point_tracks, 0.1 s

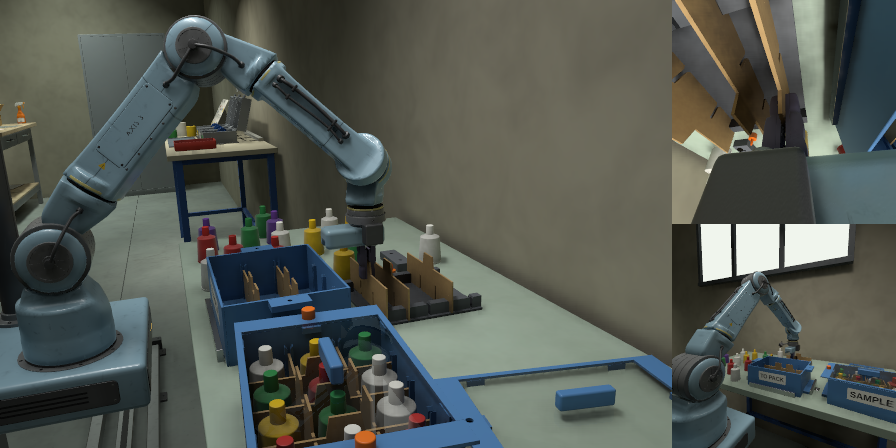R 56 84 1004, 4 97 24, -95 11 -28, 2. Base. Camera 401, -4 -97 -25
0: (364.3, 204.0, 0.975)
1: (372.1, 269.2, 1.007)
2: (360.5, 270.9, 1.001)
base: (0.000, 0.000, 0.000)

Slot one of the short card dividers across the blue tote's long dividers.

0: (360.5, 181.3, 0.965)
1: (368.6, 247.8, 0.997)
2: (358.0, 249.4, 0.991)
